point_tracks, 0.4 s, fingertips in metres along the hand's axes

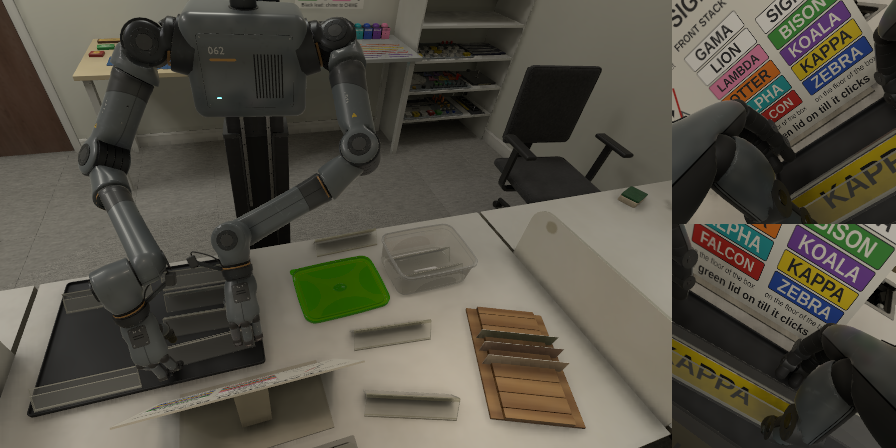R -363 285 804, 4 47 88, 30 83 -46, 42, tips 17 18 123, 26 76 125, 6 76 125, -13 41 67. L -214 246 817, -5 77 64, -34 -61 71, 55, tips 18 7 123, 25 -66 125, 6 -64 125, -14 -63 121. Base. Camera 814, 7 -73 -68
0: (145.4, 340.8, 0.698)
1: (170.9, 337.2, 0.818)
2: (173.6, 364.9, 0.790)
3 thumb: (0.017, 0.018, 0.123)
4 index: (0.026, 0.076, 0.125)
5 middle: (0.006, 0.076, 0.125)
6 ring: (-0.013, 0.041, 0.067)
10: (233.7, 298.0, 0.741)
11: (238.1, 318.3, 0.844)
12: (243.2, 345.8, 0.791)
13 thumb: (0.018, 0.007, 0.123)
14 index: (0.025, -0.066, 0.125)
15 middle: (0.006, -0.064, 0.125)
16 ring: (-0.014, -0.063, 0.121)
base: (0.000, 0.000, 0.000)

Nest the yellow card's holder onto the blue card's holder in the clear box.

0: (145.4, 340.8, 0.698)
1: (171.2, 339.4, 0.816)
2: (173.3, 362.4, 0.792)
3 thumb: (0.017, 0.023, 0.124)
4 index: (0.025, 0.070, 0.125)
5 middle: (0.006, 0.070, 0.125)
6 ring: (-0.013, 0.041, 0.066)
10: (233.6, 298.0, 0.741)
11: (237.9, 317.5, 0.846)
12: (243.3, 346.8, 0.789)
13 thumb: (0.017, 0.014, 0.122)
14 index: (0.025, -0.062, 0.125)
15 middle: (0.006, -0.062, 0.124)
16 ring: (-0.014, -0.062, 0.121)
